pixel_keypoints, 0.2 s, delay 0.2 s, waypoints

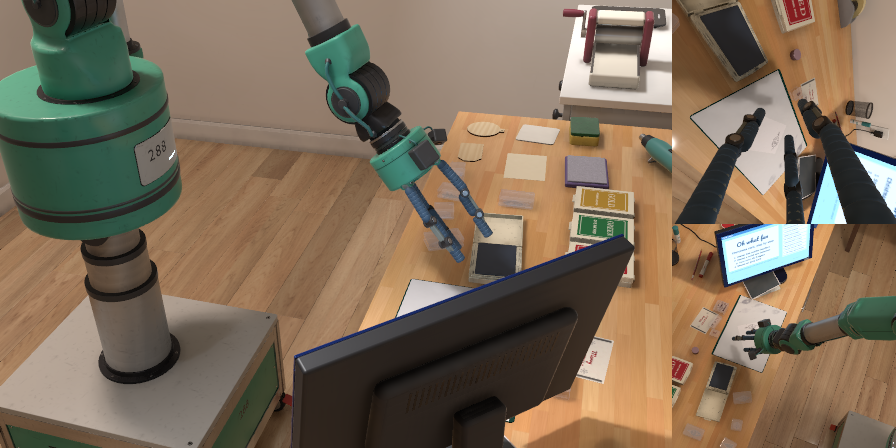R 209 29 1257, 59 80 14, 80 -56 -20, 60. Camera 826, -4 -85 -53

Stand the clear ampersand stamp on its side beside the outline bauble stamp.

R590463507623565504658522487
